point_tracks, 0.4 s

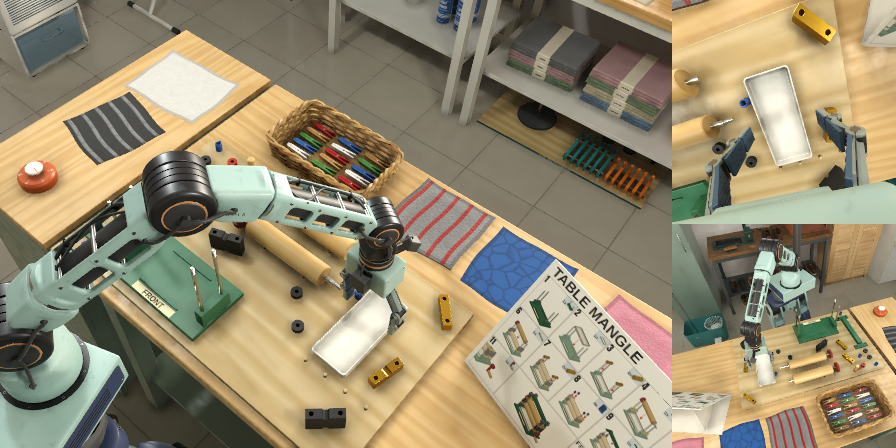R 70 171 1333, -1 62 79, 73 54 -41, 106. Base. Camera 1253, 3 -61 -79
0: (373.4, 275.0, 1.239)
1: (346.7, 290.0, 1.359)
2: (394.1, 327.4, 1.307)
base: (0.000, 0.000, 0.000)

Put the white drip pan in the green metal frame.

0: (363.7, 279.1, 1.239)
1: (336.9, 294.5, 1.358)
2: (385.3, 330.9, 1.308)
